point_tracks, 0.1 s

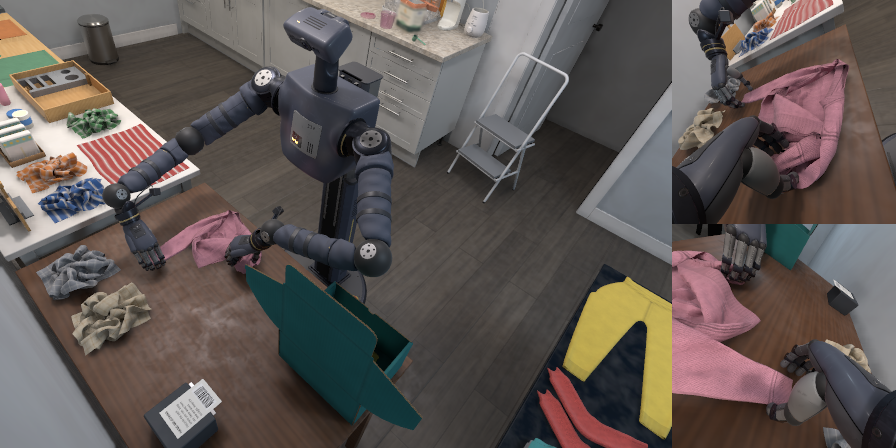R -574 102 1276, -4 66 75, 63 60 -49, 58, tips 15 10 124, 21 83 125, 4 83 126, -13 84 122, -27 86 109. L -293 110 1300, -9 63 77, 97 23 -8, 40, tips 15 -20 124, 21 -74 125, 4 -74 125, -13 -75 122, -28 -77 109. Base. Camera 1057, 11 -70 -71
0: (143.1, 230.8, 1.186)
1: (150.0, 247.5, 1.295)
2: (160.1, 263.0, 1.257)
3: (0.015, 0.010, 0.124)
4: (0.021, 0.083, 0.125)
5: (0.004, 0.083, 0.126)
6: (-0.013, 0.084, 0.122)
7: (-0.027, 0.086, 0.109)
10: (241.6, 234.3, 1.208)
11: (253.7, 258.9, 1.298)
12: (236.2, 254.6, 1.303)
13: (0.015, -0.020, 0.124)
14: (0.021, -0.074, 0.125)
15: (0.004, -0.074, 0.125)
16: (-0.013, -0.075, 0.122)
17: (-0.028, -0.077, 0.109)
base: (0.000, 0.000, 0.000)

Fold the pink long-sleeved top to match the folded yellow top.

0: (143.5, 231.1, 1.188)
1: (150.4, 247.7, 1.297)
2: (160.5, 263.3, 1.259)
10: (241.6, 234.2, 1.208)
11: (253.8, 258.9, 1.298)
12: (236.1, 254.6, 1.303)
13: (0.015, -0.019, 0.124)
14: (0.021, -0.075, 0.126)
15: (0.004, -0.075, 0.125)
17: (-0.028, -0.076, 0.109)
